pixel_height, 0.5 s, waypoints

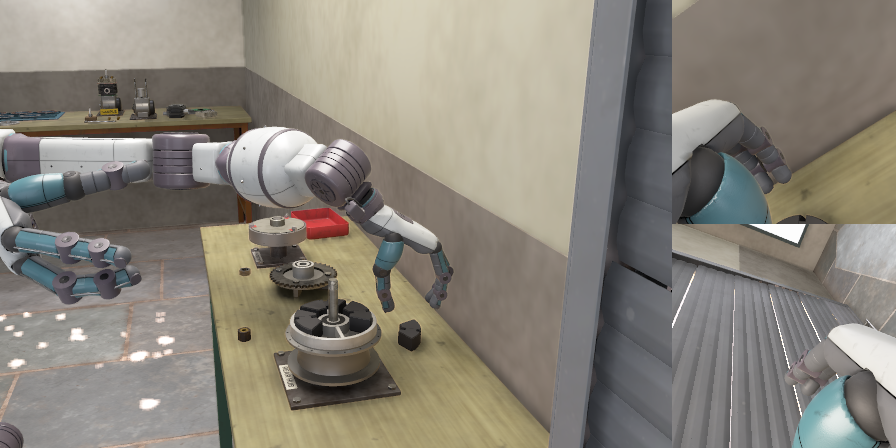R -211 183 630, 99 -11 7, 10 41 -91, 119, tips 21 -14 152, 30 130 154, 6 130 155. L 125 453 1034, 2 100 -2, -97 2 -22, 60, tips 21 -18 153, 30 -98 155, 6 -99 155. Base. Camera 541, 0 30 96, 100 1 0

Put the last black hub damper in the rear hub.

R124213358500500500500i500500500m500500500 L410329030502495503501t500501500i500500500m500500500 B500500500
